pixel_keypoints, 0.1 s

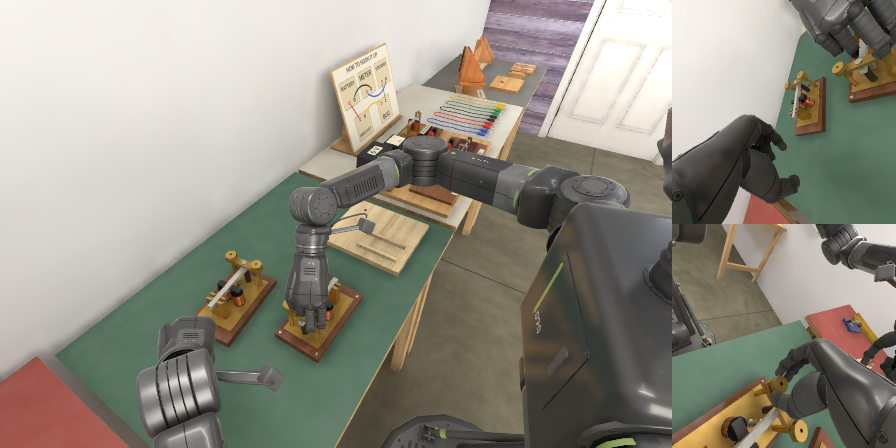R -37 182 696, -3 75 66, -4 66 -75, 19, tips 15 31 124, 24 64 125, 6 65 125, -10 43 56, -22 42 51. L -228 225 576, -33 65 69, 15 76 -64, 25, tips 15 -19 124, 15 -74 125, 6 -44 75, -10 -40 66, -21 -39 60. Base. Camera 713, 0 -75 -66

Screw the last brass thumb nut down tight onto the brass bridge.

R485576507481627497481643513t501508498i499493498m500498499r500500500l500500500 L366654500360725497363680503t500500500i500500500m500500499r500500500l500500500
